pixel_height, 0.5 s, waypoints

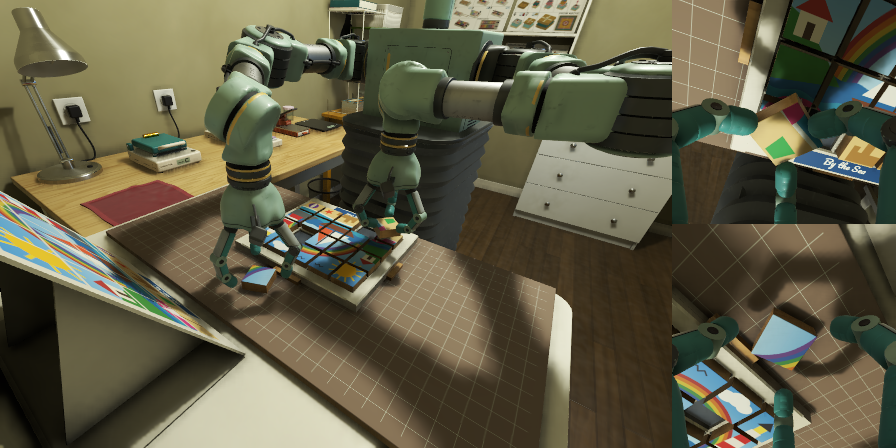R -117 325 398, -2 100 0, -98 -2 21, 80, tips 0 -48 146, 42 24 147, -42 24 147. L 113 305 509, 2 100 1, -97 2 -23, 44, tips 0 28 132, 28 -14 132, -28 -14 132. Base. Camera 377, 2 52 86, 100 -4 0

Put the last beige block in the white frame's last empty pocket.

R257264052500500500499t500501500i500499500m500500500 L368218060500418500485t500495498i487504494m513505494 B500500500
